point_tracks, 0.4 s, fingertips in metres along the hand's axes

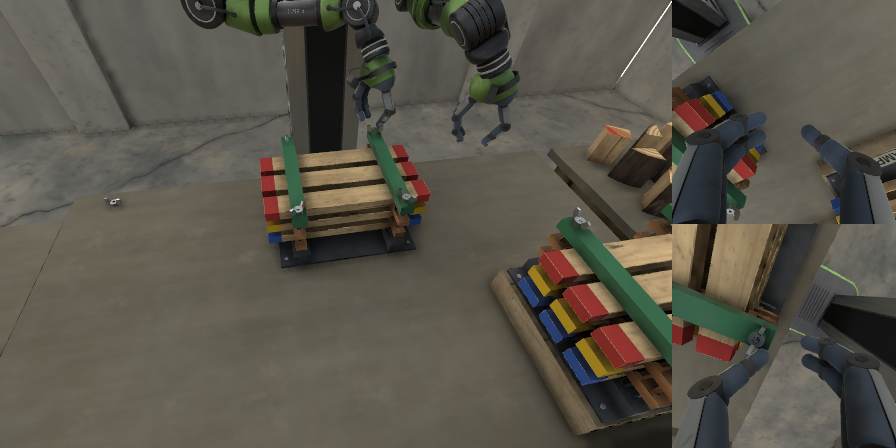R 93 -269 840, -2 65 76, -65 -59 49, 34, tips 0 -24 145, 12 26 147, -12 27 147. L 314 -200 751, -3 66 75, 91 32 -25, 38, tips 0 28 146, 12 -27 146, -12 -27 147. Base. Camera 629, 3 -66 -75
0: (377.3, 69.8, 0.750)
1: (379.2, 121.8, 0.827)
2: (364.4, 112.7, 0.854)
3 thumb: (0.000, -0.024, 0.145)
4 index: (0.012, 0.026, 0.147)
5 middle: (-0.012, 0.027, 0.147)
10: (493.5, 83.5, 0.661)
11: (486.0, 138.4, 0.744)
12: (460.3, 131.9, 0.758)
13 thumb: (0.000, 0.028, 0.146)
14 index: (0.012, -0.027, 0.146)
15 middle: (-0.012, -0.027, 0.147)
base: (0.000, 0.000, 0.000)

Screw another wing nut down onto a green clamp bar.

0: (375.1, 75.7, 0.734)
1: (376.8, 129.0, 0.809)
2: (362.7, 117.7, 0.841)
3 thumb: (0.000, -0.029, 0.146)
4 index: (0.012, 0.027, 0.147)
10: (493.8, 83.7, 0.661)
11: (486.3, 138.5, 0.744)
12: (460.6, 132.0, 0.759)
